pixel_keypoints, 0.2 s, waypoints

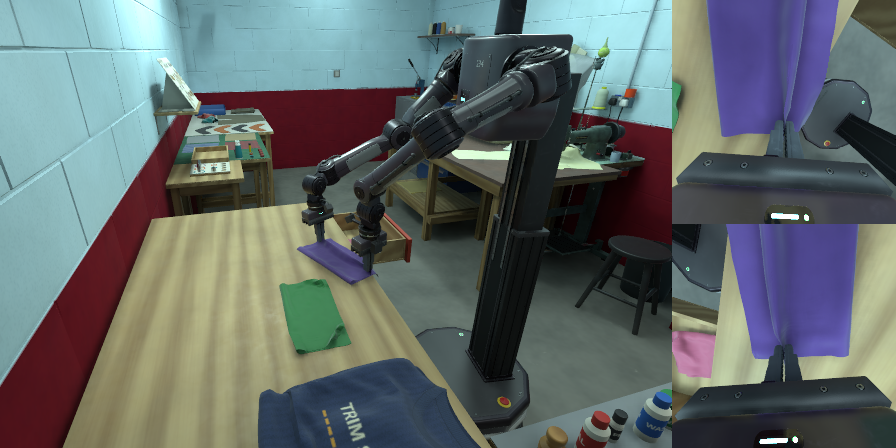R -58 52 1396, 9 91 40, -79 31 -53, 3. L 104 138 1211, 0 86 50, 79 -31 53, 3. Base. Camera 1463, 0 -91 -42

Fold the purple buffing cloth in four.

R482476502488519504480523499 L533516507535561506527566501 B500500500
